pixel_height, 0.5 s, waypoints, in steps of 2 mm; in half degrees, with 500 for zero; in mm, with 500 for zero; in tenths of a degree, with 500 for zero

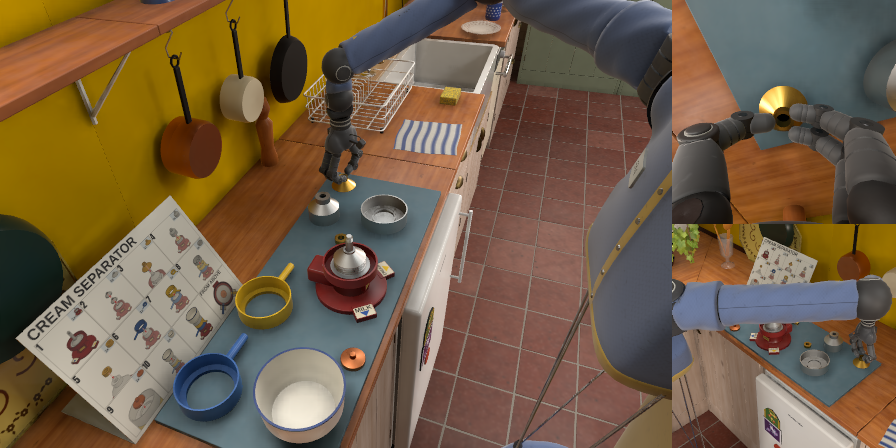R -20 860 1255, 0 100 1, -69 1 -73, 16, tips 0 -22 159, 15 16 161, -15 17 161. Base. Camera 1819, -3 64 77, 100 5 0

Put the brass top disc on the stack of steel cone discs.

R341163506500500499485t500508496i500495498m500494497 B500500500
